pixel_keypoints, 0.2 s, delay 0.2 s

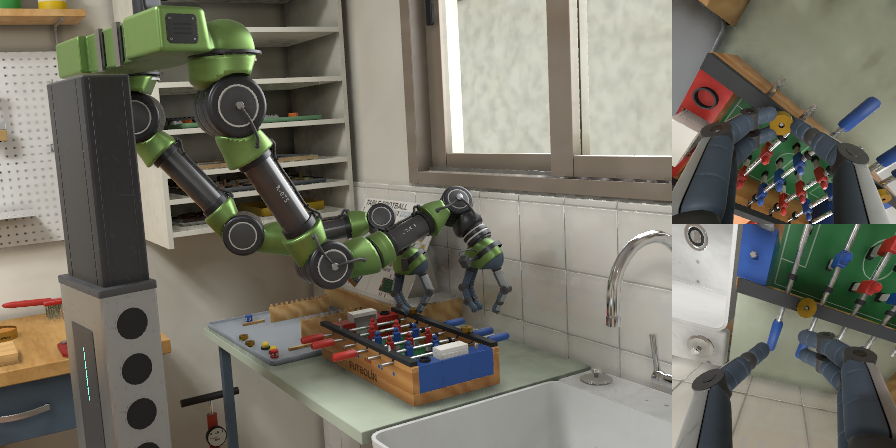R 338 183 1695, 7 99 13, -77 -3 64, 31, tips 0 -25 146, 12 24 146, -12 24 147. L 196 210 1889, 9 99 12, 89 -3 -46, 14, tips 0 16 144, 12 -16 146, -12 -14 146. Base. Camera 589, -7 -99 -13

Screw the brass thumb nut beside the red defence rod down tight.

R646542500659621499637618501t500500500i500499500m500500500 L572553500581623501573623498t500474486i500522490m500521491 B500500500
